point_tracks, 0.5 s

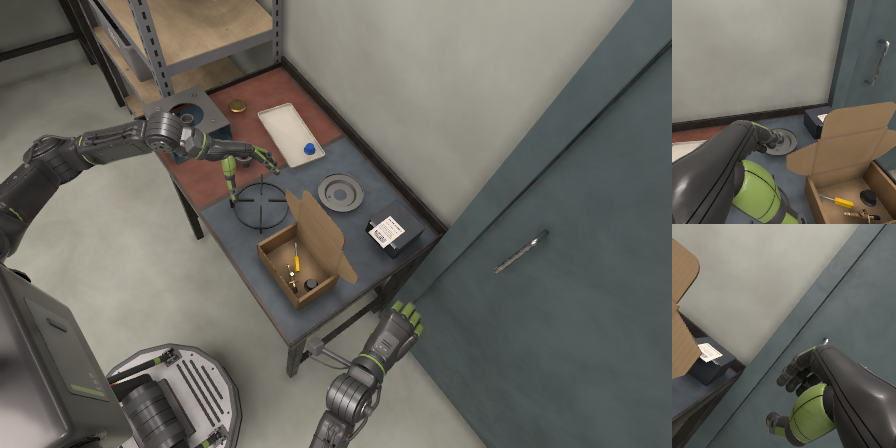R 126 201 839, 29 -3 96, 56 -81 -20, 34, tips 15 23 124, 21 71 125, 4 71 125, -12 72 122, -28 74 109. L -189 -95 913, 36 75 55, -75 59 -31, 96, tips 15 12 123, 21 -104 125, 4 -106 125, -13 -107 122, -28 -105 102. Base. Camera 997, 13 -48 -87
0: (384.0, 333.0, 0.725)
1: (386.2, 325.6, 0.845)
2: (400.9, 306.7, 0.834)
3: (0.015, 0.023, 0.124)
4: (0.021, 0.071, 0.125)
5: (0.004, 0.071, 0.125)
6: (-0.012, 0.072, 0.122)
7: (-0.028, 0.074, 0.109)
10: (228.1, 137.8, 0.847)
11: (234.0, 196.4, 0.895)
12: (274.2, 168.9, 0.931)
13: (0.015, 0.012, 0.123)
14: (0.021, -0.104, 0.125)
15: (0.004, -0.106, 0.125)
16: (-0.013, -0.107, 0.122)
17: (-0.028, -0.105, 0.102)
base: (0.000, 0.000, 0.000)

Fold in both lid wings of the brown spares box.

0: (386.2, 337.9, 0.763)
1: (357.5, 316.0, 0.874)
2: (378.5, 304.9, 0.879)
3: (0.015, 0.023, 0.125)
4: (0.021, 0.071, 0.126)
7: (-0.027, 0.074, 0.109)
10: (228.1, 137.7, 0.847)
11: (234.0, 196.3, 0.895)
12: (274.2, 168.9, 0.931)
14: (0.021, -0.106, 0.125)
15: (0.004, -0.107, 0.125)
